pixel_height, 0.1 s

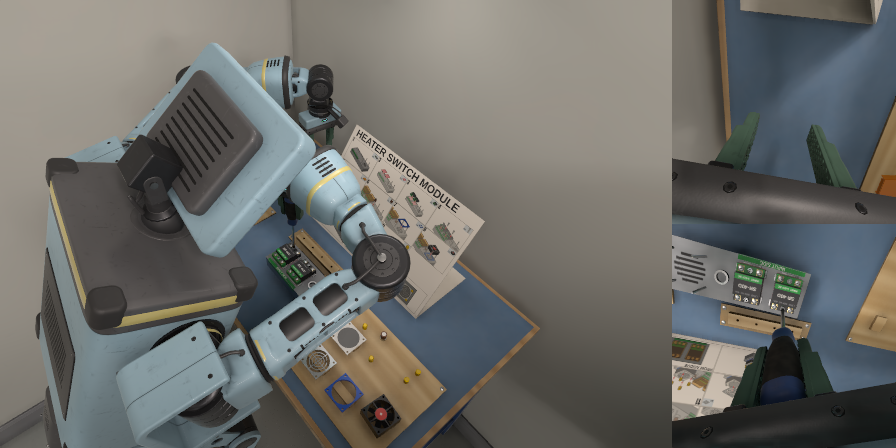R -74 774 690, 3 100 7, -92 -1 40, 29. L -16 847 1014, 1 100 0, -85 1 -52, 51. Base. Camera 973, 3 76 64, 100 -4 0

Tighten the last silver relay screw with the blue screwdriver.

R292211196500540500471 L319145126 B500500500
